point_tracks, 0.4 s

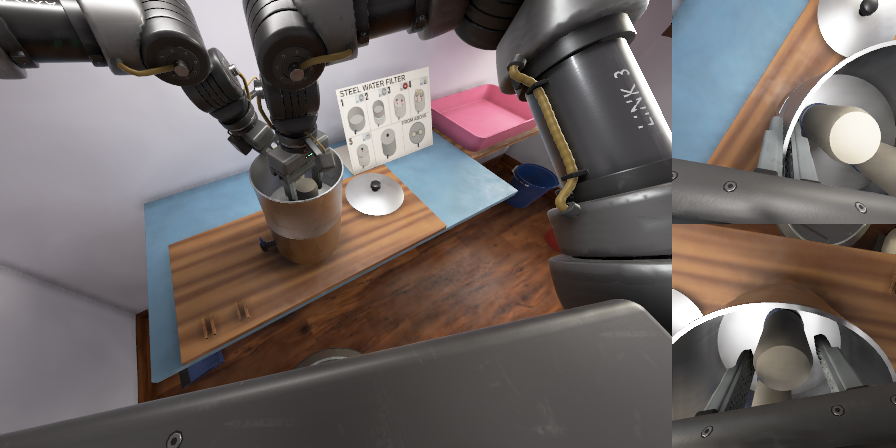R -66 -70 488, 0 59 81, -65 61 -45, 61. L -155 -158 553, 23 35 91, 75 53 -39, 5. Base. Camera 607, 0 -59 -81
0: (297.4, 142.3, 0.391)
1: (317.8, 180.9, 0.506)
2: (291.1, 201.4, 0.470)
10: (242.9, 122.2, 0.444)
11: (275.5, 161.2, 0.548)
12: (269.1, 157.0, 0.558)
base: (0.000, 0.000, 0.000)

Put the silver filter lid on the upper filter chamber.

0: (297.6, 142.3, 0.392)
1: (317.9, 180.9, 0.507)
2: (291.2, 201.4, 0.470)
10: (244.0, 122.9, 0.446)
11: (277.3, 162.6, 0.548)
12: (267.9, 156.5, 0.562)
